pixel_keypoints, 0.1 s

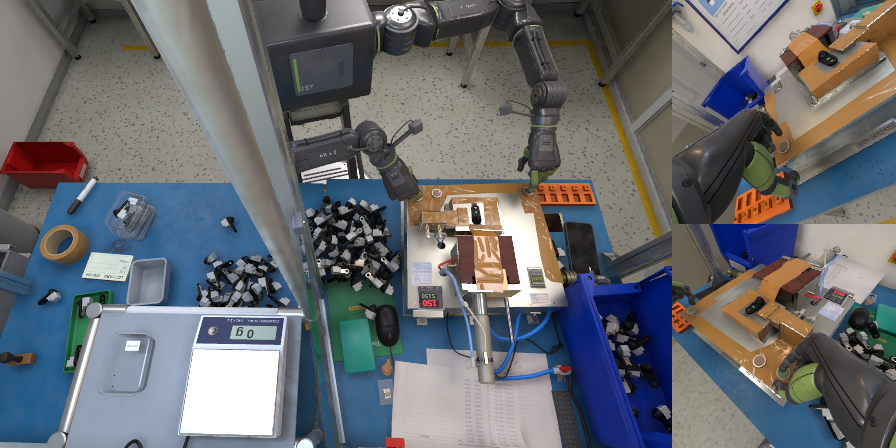R 217 -100 1016, 48 4 88, 32 92 -22, 6, tips 15 32 125, 15 62 125, 6 43 74, -10 40 66, -21 39 59. L 514 -120 1033, 3 58 82, 2 -82 58, 41, tips 15 -8 117, 15 -84 118, 6 -44 74, -10 -41 65, -21 -38 59. Base. Camera 1014, -3 -41 -91

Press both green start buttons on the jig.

R565434500576435501582452499t500500499i500500500m500500500r500500500l500500500 L707381508686417508693444503t500500500i500501500m500500500r500500501l500499501 B500500500
